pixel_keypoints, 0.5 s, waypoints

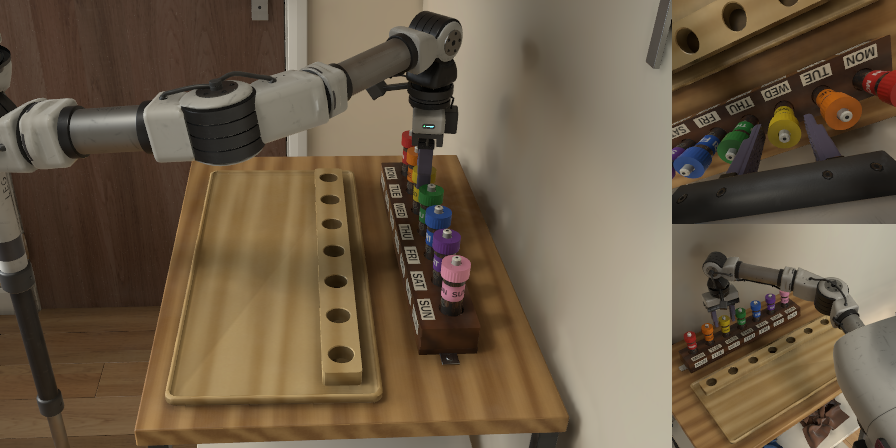R 141 -83 1244, -1 85 52, 10 -52 85, 51. Base. Camera 696, 2 -85 -53

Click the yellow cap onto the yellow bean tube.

R573243461567376450568333476 B500500500
